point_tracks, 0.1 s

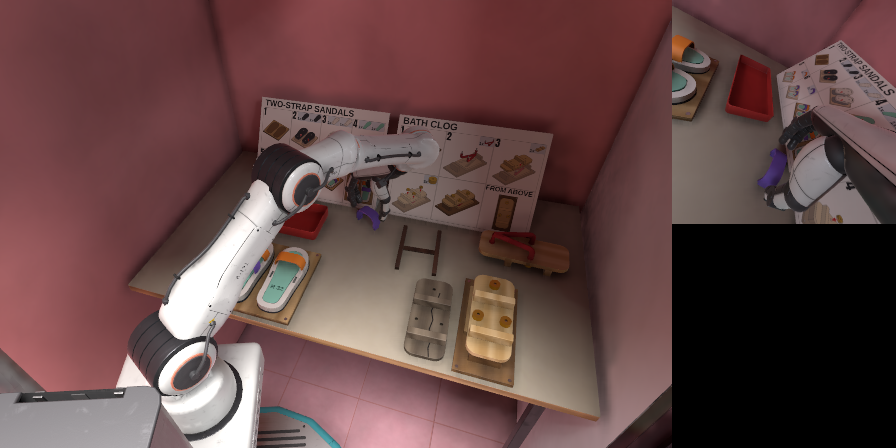R 97 -49 1268, 3 73 68, -69 -48 54, 82, tips 21 15 177, 34 117 178, 9 118 178, -14 57 94, -31 55 84. Base. Camera 902, -4 -73 -68
0: (368.7, 173.5, 1.187)
1: (380.8, 214.4, 1.241)
2: (355.5, 198.8, 1.296)
3: (0.021, 0.015, 0.177)
4: (0.034, 0.117, 0.178)
5: (0.009, 0.118, 0.178)
6: (-0.014, 0.057, 0.094)
7: (-0.031, 0.055, 0.084)
base: (0.000, 0.000, 0.000)

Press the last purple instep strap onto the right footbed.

0: (368.4, 178.8, 1.198)
1: (380.4, 219.0, 1.253)
2: (355.4, 203.3, 1.308)
3: (0.021, 0.014, 0.177)
4: (0.034, 0.118, 0.178)
7: (-0.030, 0.056, 0.084)
